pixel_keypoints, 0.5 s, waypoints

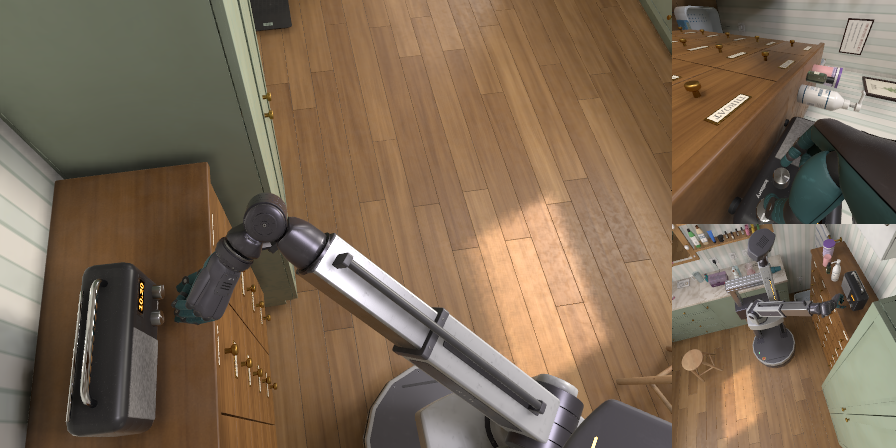R -270 139 821, -85 21 49, 4 94 -34, 19, tips 15 21 122, 15 74 123, 7 36 83, -8 31 75, -18 32 66. Camera 2205, 1 -42 -91

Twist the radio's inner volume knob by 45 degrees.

R402653492347615475350650504t500500500i500500500m500501504r500500503l500500505
